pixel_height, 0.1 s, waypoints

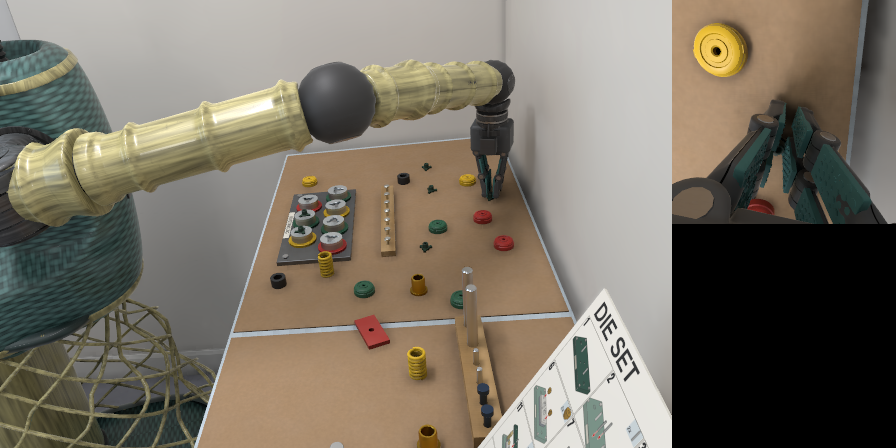R 257 652 1250, -1 100 0, 92 1 -39, 10. Base. Camera 676, -6 49 87, 99 13 0

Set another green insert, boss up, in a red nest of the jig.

R491182030500501499490 B500500500
